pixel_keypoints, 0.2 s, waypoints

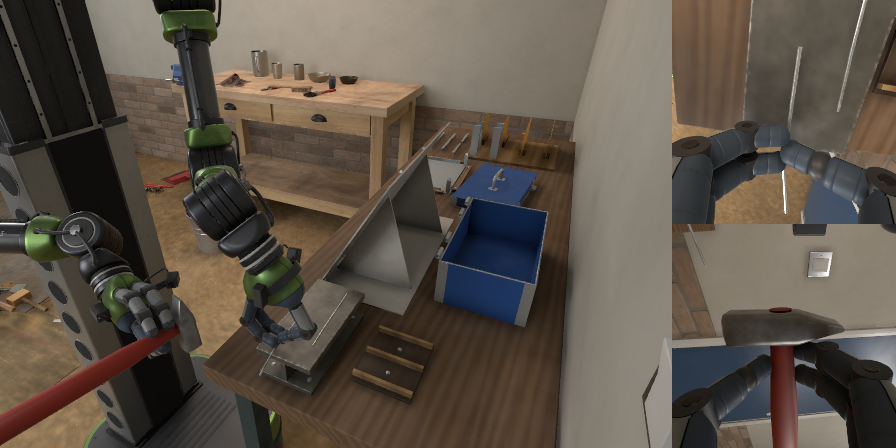R -231 145 542, 71 25 -66, -4 -92 -39, 14, tips 0 -17 145, 12 14 145, -12 14 146. L -87 182 638, 1 87 49, 92 19 -35, 0, tips 0 6 128, 12 -4 131, -12 -5 131. Base. Camera 551, -2 -87 -50

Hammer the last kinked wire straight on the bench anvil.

R291612501326671495323652505t500528486i500477489m500479491 L436582500448678499437673499t500490493i500510493m500509494 B500500500
